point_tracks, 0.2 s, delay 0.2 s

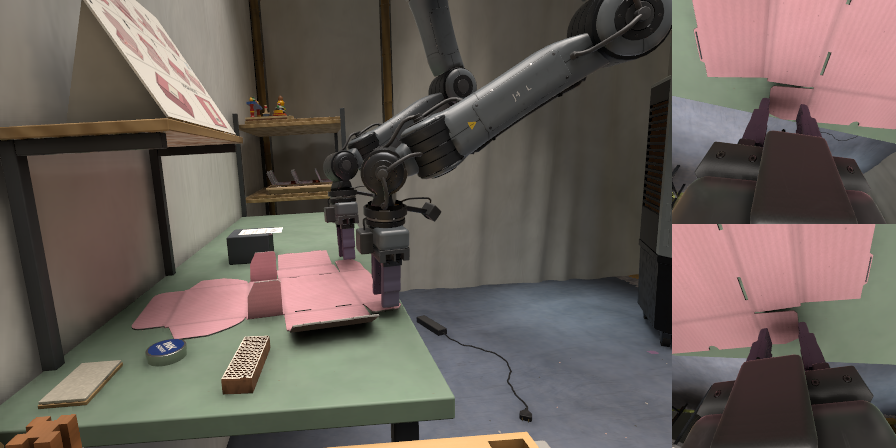R 26 70 961, 7 99 8, -19 -6 98, 40. L 84 117 673, 4 96 26, -19 -25 95, 41. Base. Camera 268, -6 -98 -17
0: (342.2, 202.5, 0.952)
1: (348.5, 253.6, 0.932)
2: (343.2, 250.2, 0.991)
10: (384.2, 223.8, 0.641)
11: (379.1, 284.7, 0.702)
12: (390.2, 299.6, 0.644)
base: (0.000, 0.000, 0.000)

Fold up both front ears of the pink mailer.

0: (342.7, 206.9, 0.950)
1: (349.1, 258.2, 0.929)
2: (343.8, 254.8, 0.988)
10: (383.9, 229.2, 0.647)
11: (378.5, 289.1, 0.707)
12: (389.4, 304.2, 0.650)
